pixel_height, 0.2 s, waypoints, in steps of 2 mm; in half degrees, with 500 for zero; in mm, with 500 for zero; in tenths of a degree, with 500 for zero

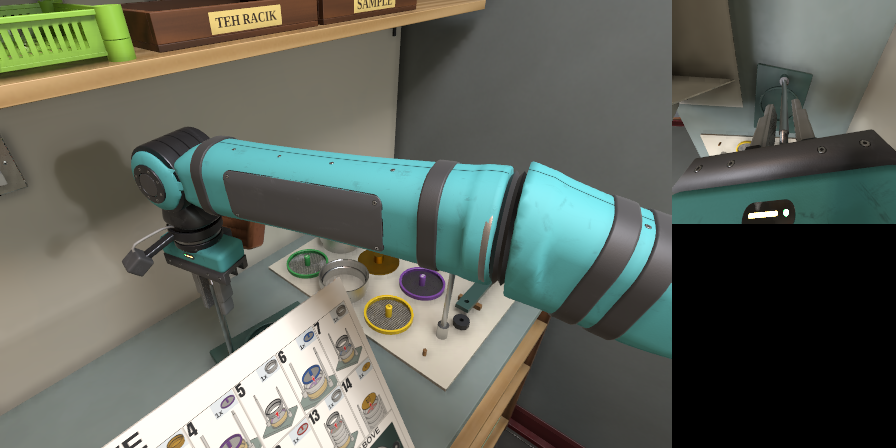R -194 423 425, 1 100 0, -89 1 46, 23. Base. Camera 1407, -2 56 83, 100 3 0

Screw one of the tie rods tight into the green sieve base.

R217301492500433501500 B500500500
